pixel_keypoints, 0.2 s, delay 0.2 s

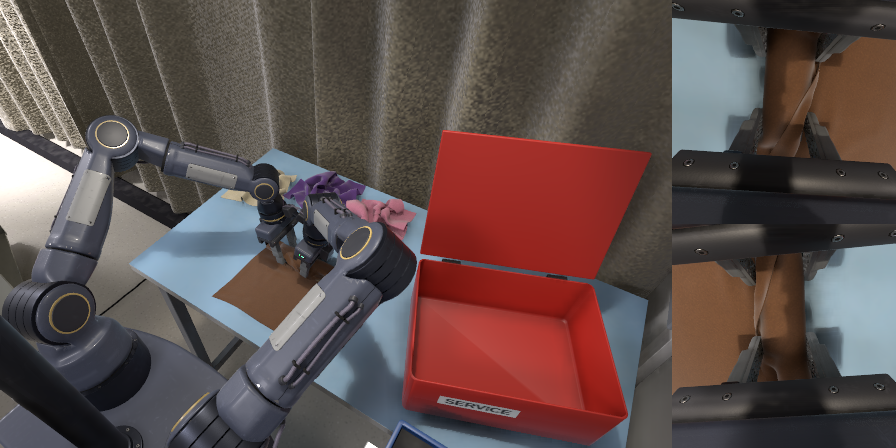R -64 104 1083, -16 61 78, 54 -61 58, 47. L -127 74 1113, 16 75 64, -54 61 -59, 45. Base. Camera 868, 0 -70 -72

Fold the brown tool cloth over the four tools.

R480518500468572503480549498 L439488500444552502457531498 B500500500
